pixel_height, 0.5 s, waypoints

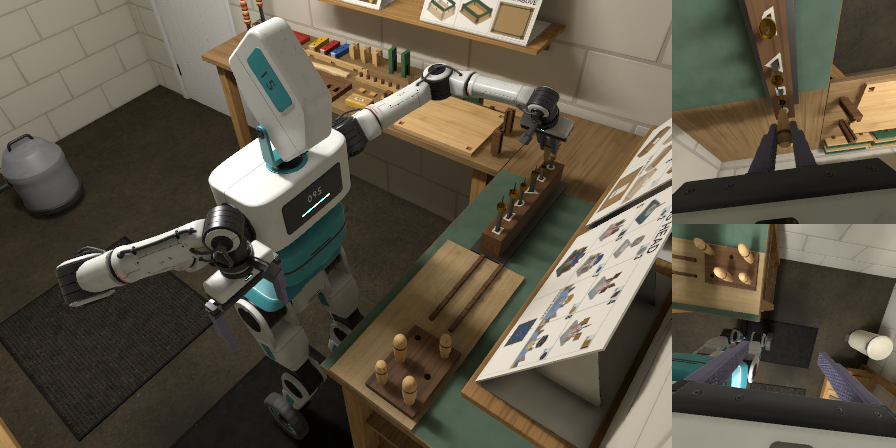R -243 837 583, 0 100 0, -65 0 -76, 128. L 534 977 1230, 33 87 38, -75 0 66, 23. Base. Camera 1182, -7 71 70, 99 10 0

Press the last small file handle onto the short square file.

R257318346500501500500 L548147199500500500478 B500500500
